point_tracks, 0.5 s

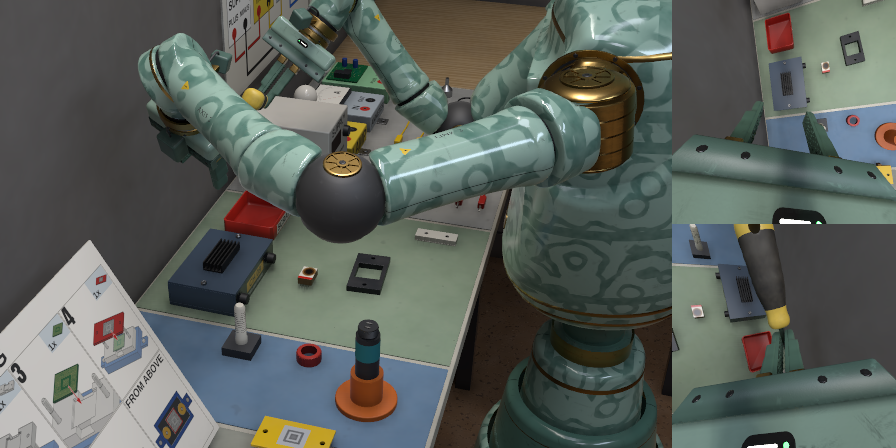R -117 -201 1576, -61 78 9, -79 -61 -4, 5. L -182 -79 1343, 2 47 88, 77 56 -32, 56. Base. Camera 900, 1 -85 -52
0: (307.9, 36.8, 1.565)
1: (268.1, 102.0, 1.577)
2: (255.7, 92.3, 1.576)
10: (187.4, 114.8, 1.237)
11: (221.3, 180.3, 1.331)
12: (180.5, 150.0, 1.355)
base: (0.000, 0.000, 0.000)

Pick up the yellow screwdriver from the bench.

0: (308.0, 36.9, 1.564)
1: (266.9, 101.1, 1.575)
2: (257.0, 93.3, 1.575)
10: (201.3, 107.8, 1.253)
11: (241.9, 146.4, 1.365)
12: (187.0, 144.0, 1.368)
